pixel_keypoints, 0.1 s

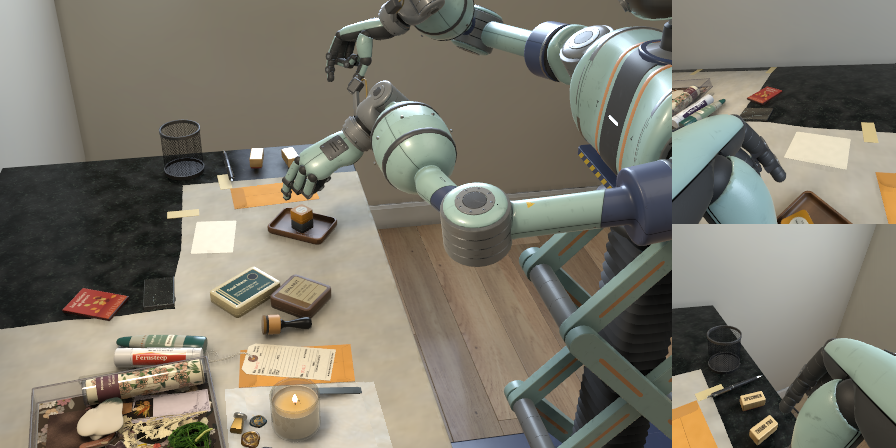R 12 -278 1583, -30 91 27, -76 -40 51, 22, tips 15 21 125, 15 73 126, 6 43 74, -10 40 66. L -57 -63 1459, -30 59 75, 78 -31 55, 35, tips 15 -12 124, 15 -81 126, 6 -44 73, -10 -40 65. Camera 822, -1 -84 -54

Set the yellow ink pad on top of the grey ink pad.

R525191500515289499496277501t500500500i500499500m500500500r500500499 L504358477495415482463430475t500512500i500489500m500500501r500500501
